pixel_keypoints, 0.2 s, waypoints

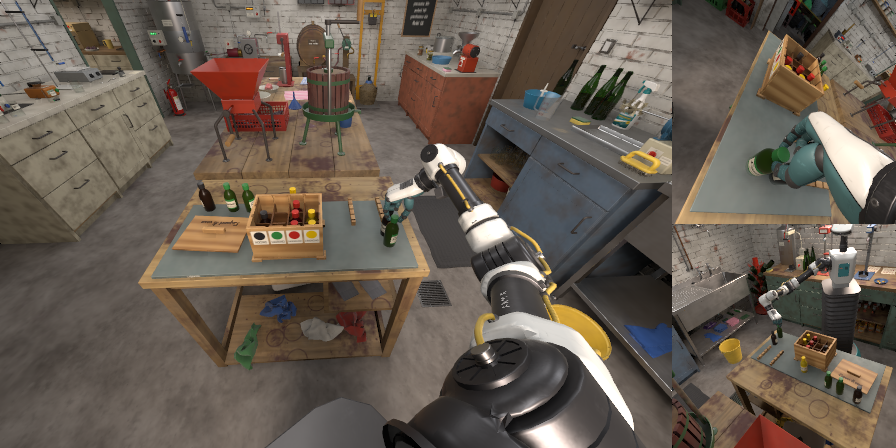R 186 -19 786, -2 74 67, -98 -15 13, 9, tips 15 29 124, 15 62 125, 6 44 68, -10 40 60, -21 39 54. Base. Head -35 40. Camera 663, 1 -74 -67

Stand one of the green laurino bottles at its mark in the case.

R559420452555473458549472457t501516495i502485495m500500497r500500499l500500499 B500500500
